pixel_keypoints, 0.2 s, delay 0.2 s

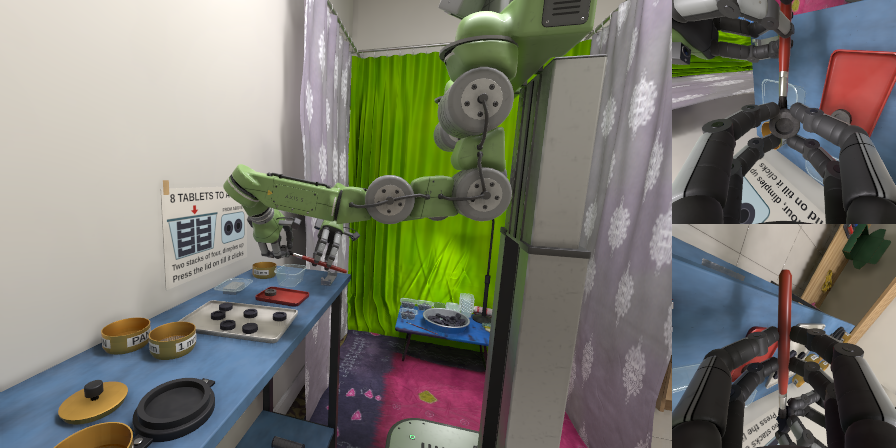R -39 110 906, -22 79 -57, 30 -50 -81, 6, tips 19 -11 146, 18 12 146, -18 10 146, -18 -12 146. L -151 70 882, 17 61 78, -21 79 -57, 9, tips 19 13 145, 18 -12 146, -18 -11 146, -18 11 146. Base. Camera 338, 3 -99 -15

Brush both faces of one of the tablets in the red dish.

R503512507493563503496560511t500515493i500476488m500480490r500525487 L431497501444540504446531498t499493497i502512496m502506498r502494497 B500500500
